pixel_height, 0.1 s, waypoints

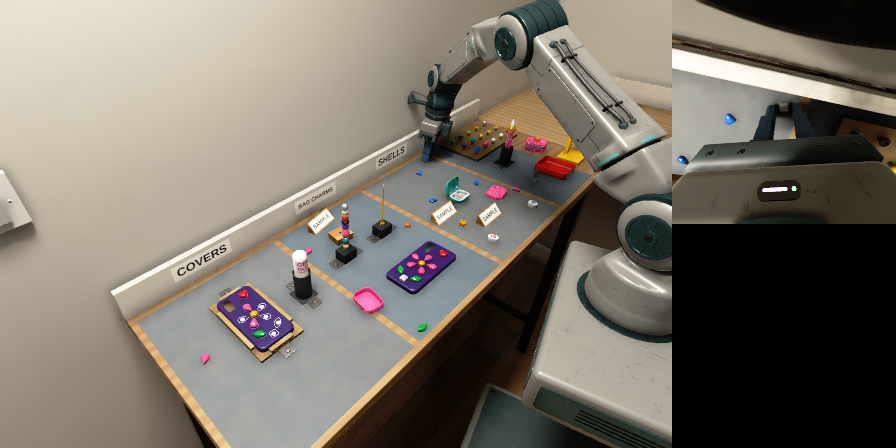R 242 596 1091, -10 99 5, 48 0 88, 24. Base. Camera 611, -2 61 79, 100 4 0

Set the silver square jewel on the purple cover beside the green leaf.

R427154016500502500486 B500500500
